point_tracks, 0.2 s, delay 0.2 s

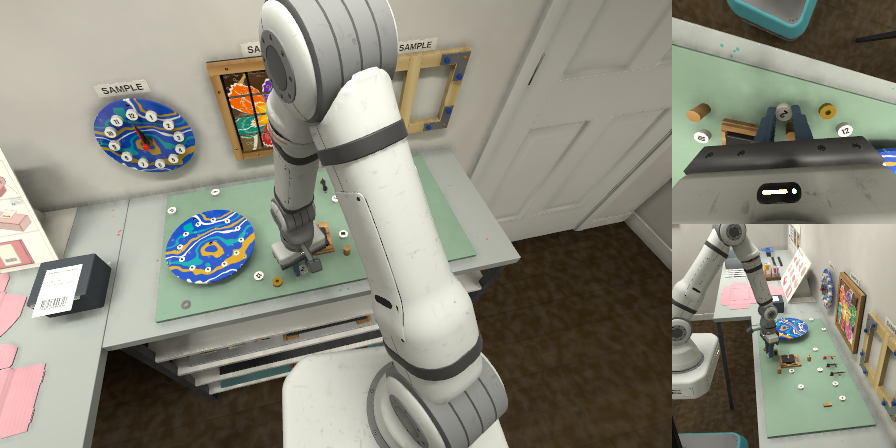R -81 107 805, 0 60 80, -84 43 -32, 23. Base. Head -7 53. Camera 747, 0 -60 -80
0: (297.1, 239.3, 0.709)
1: (309.2, 262.7, 0.812)
2: (293.9, 271.1, 0.799)
base: (0.000, 0.000, 0.000)
head: (-0.118, 0.930)

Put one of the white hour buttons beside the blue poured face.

0: (269.5, 212.6, 0.690)
1: (281.1, 241.2, 0.791)
2: (274.6, 246.3, 0.783)
head: (-0.117, 0.929)
